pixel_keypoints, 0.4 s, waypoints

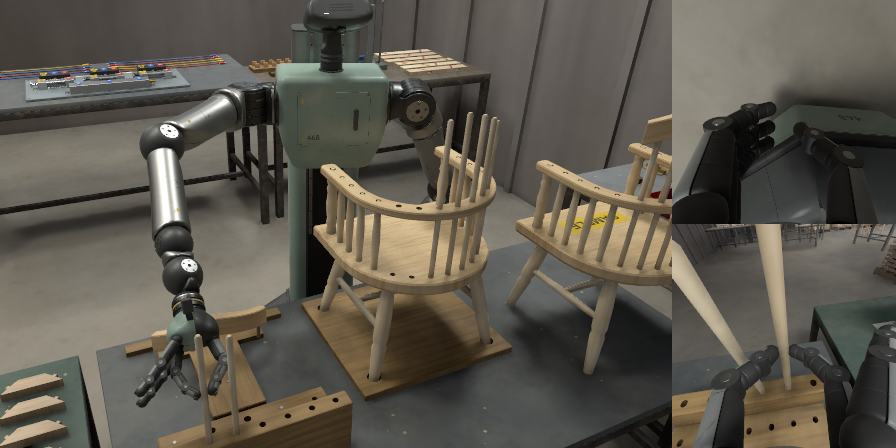R -226 279 995, 30 76 -57, -94 14 -30, 9, tips 0 -14 145, 23 99 132, 0 12 147, -23 101 131. L 232 299 2270, -5 88 48, 13 48 -87, 20, tips 0 20 145, 23 -18 146, 0 -18 146, -23 -18 146. Base. Camera 1566, 3 -87 -48

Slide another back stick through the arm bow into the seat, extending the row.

R354621478371710475359713478t500508496i500494505m500486493r500492506 L561575500559619498557608502t500500500i500499500m500499500r500499500 B500500500
